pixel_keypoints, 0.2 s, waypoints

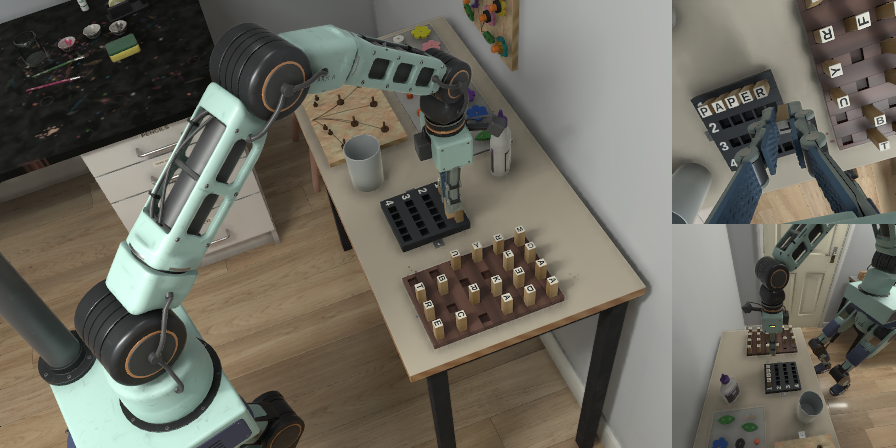R 205 -47 1315, 17 63 76, 23 73 -65, 13. Base. Camera 1126, -17 -62 -76

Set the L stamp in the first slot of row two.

R599372516605435513603451517 B500500500
